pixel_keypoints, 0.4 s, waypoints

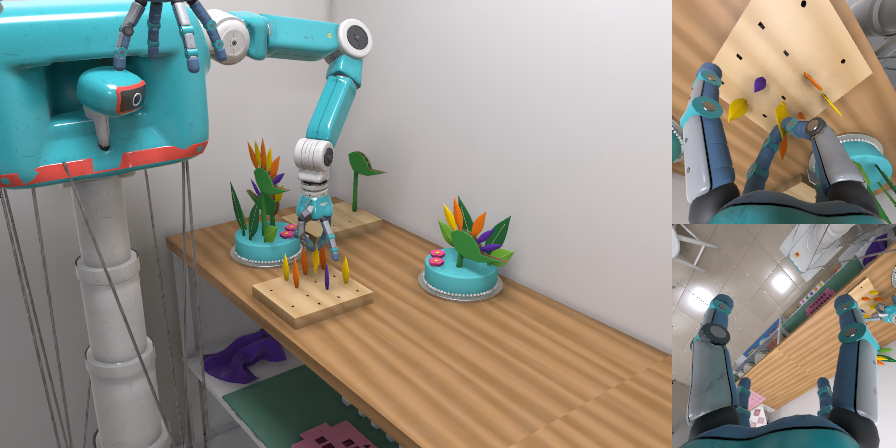R -225 -228 938, 0 93 37, 83 -21 52, 126, tips 0 -73 123, 72 0 123, 0 72 123, -72 0 123. L -47 50 1549, 0 93 37, -82 21 -53, 0, tips 0 6 122, 82 0 119, 0 -6 123, -81 0 120. Base. Camera 738, -1 -93 -37

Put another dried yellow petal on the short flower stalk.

R328126500t500500500 L478453499474530497484526500t500485490i495500502m500522484r495500497 B500500500
